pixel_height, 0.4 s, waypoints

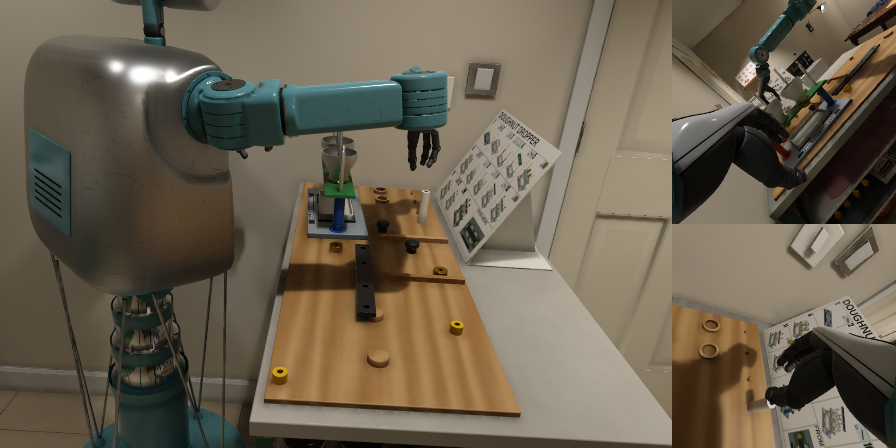R 230 376 1239, 1 100 0, 67 0 74, 37, tips 15 21 124, 22 72 125, 4 73 125. L -181 391 1314, 41 91 -11, -88 42 23, 54, tips 15 -12 125, 21 -81 126, 4 -82 125. Base. Camera 532, 3 41 91, 100 -7 0

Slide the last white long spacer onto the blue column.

R427180123500503500501t500500500i500500500m500500500 L255149142500500500501t500500500i500500500m500500500 B500500500
